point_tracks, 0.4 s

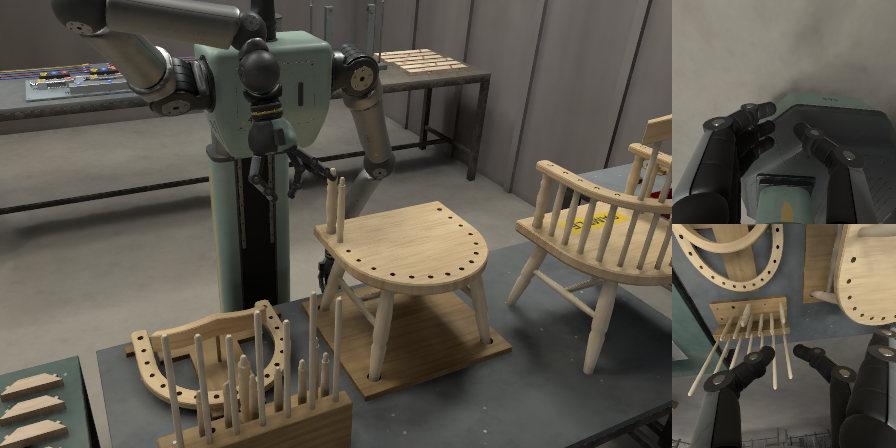R -106 -62 1149, 15 94 31, 90 -26 36, 20, tips 0 -20 145, 23 99 132, 0 18 147, -23 103 129. L -17 243 2131, -5 88 47, 44 44 -78, 20, tips 0 20 145, 23 -18 146, 0 -18 146, -23 -18 146. Base. Camera 1566, 3 -87 -48
0: (269.7, 131.2, 1.113)
1: (271.3, 193.9, 1.142)
2: (290.3, 189.0, 1.157)
3: (0.000, -0.020, 0.145)
4: (0.023, 0.099, 0.132)
5: (0.000, 0.018, 0.147)
6: (-0.023, 0.103, 0.129)
10: (331.8, 261.8, 2.075)
11: (332.7, 292.6, 2.116)
12: (328.0, 286.8, 2.147)
13: (0.000, 0.020, 0.145)
14: (0.023, -0.018, 0.146)
15: (0.000, -0.018, 0.146)
16: (-0.023, -0.018, 0.146)
base: (0.000, 0.000, 0.000)

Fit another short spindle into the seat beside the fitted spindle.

0: (233.4, 146.5, 1.041)
1: (235.9, 213.1, 1.070)
2: (256.9, 207.6, 1.085)
4: (0.023, 0.103, 0.129)
5: (0.000, 0.019, 0.146)
6: (-0.023, 0.102, 0.130)
10: (331.8, 261.8, 2.075)
11: (332.9, 292.6, 2.116)
12: (328.0, 286.8, 2.147)
14: (0.023, -0.019, 0.147)
15: (0.000, -0.019, 0.147)
16: (-0.023, -0.019, 0.147)
